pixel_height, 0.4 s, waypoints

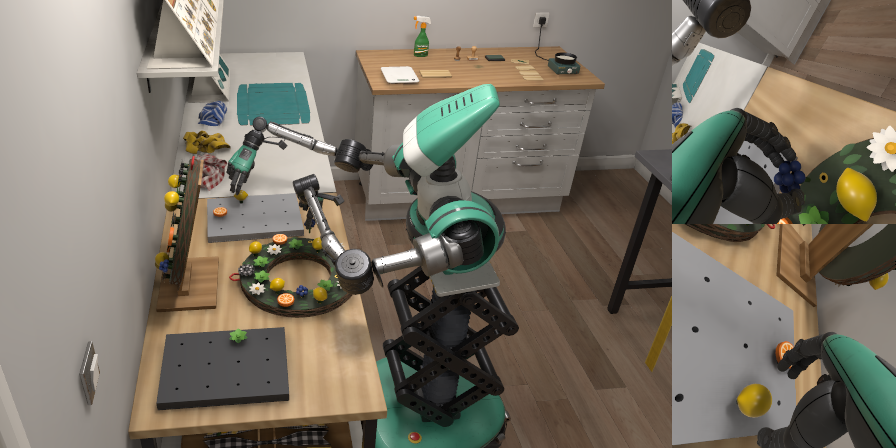R -309 1171 1986, -26 96 8, -30 0 -95, 62, tips 15 8 124, 23 86 126, 7 85 126, -10 40 66, -21 39 59. L -54 1156 1742, -17 98 5, -28 0 -96, 29, tips 15 -23 124, 24 -67 126, 6 -67 125, -10 -43 56, -22 -42 51. Base. Camera 1271, 1 56 83, 100 -2 0

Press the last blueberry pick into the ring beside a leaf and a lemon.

R239184100500500500501t500499500i500500500m500500500r500501500l500500500 L311220109501500500485t501491499i499506499m500505498r500500500l501500500
